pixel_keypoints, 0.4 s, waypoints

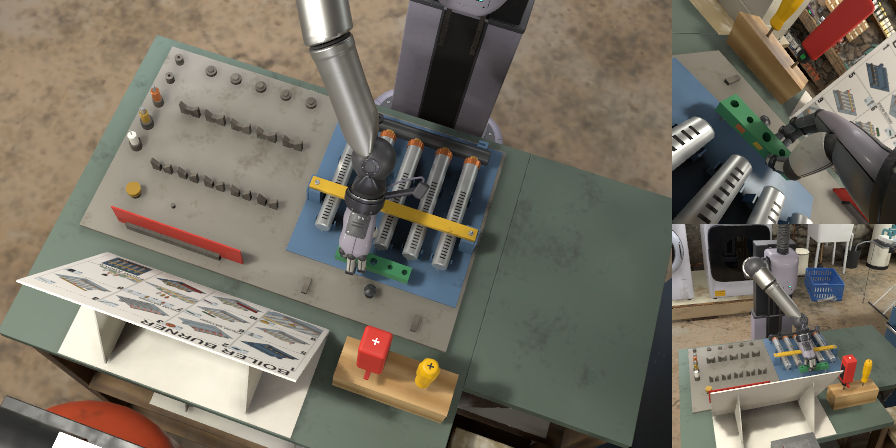R 43 57 1373, 2 41 91, -32 87 -38, 18, tips 13 24 104, 20 55 105, 5 55 105, -9 35 47. Base. Camera 1344, 3 -39 -92

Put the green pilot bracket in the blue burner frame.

R525507503527540501523559505t502522491i499488496m500489496r500500500
